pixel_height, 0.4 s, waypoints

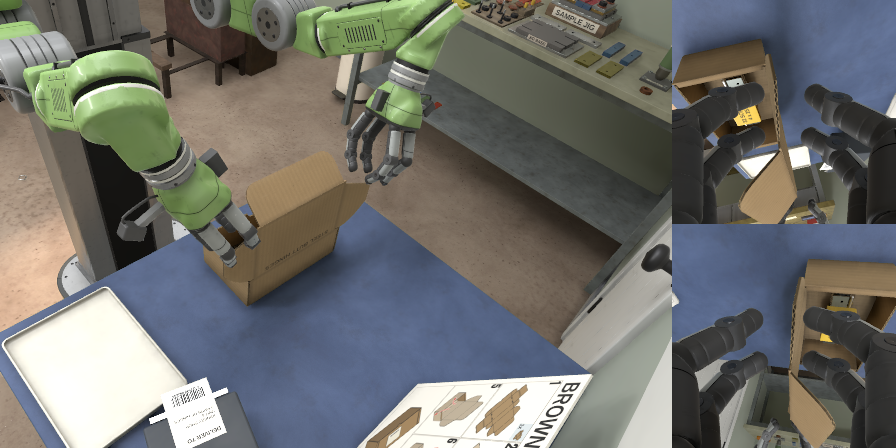R -68 503 440, 39 91 14, -68 18 71, 27, tips 18 -22 146, 18 21 146, -18 22 146, -18 -21 146. L 138 505 634, -19 92 -33, 57 -17 -81, 28, tips 18 22 147, 18 -22 147, -18 -22 146, -18 22 147. Base. Camera 700, 11 71 70, 99 -16 0

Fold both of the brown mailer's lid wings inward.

R234251165503500504490t500505500i500496501m500495501r500506501 L358184164504498503491t500495500i500505500m500504500r500494500 B500500500
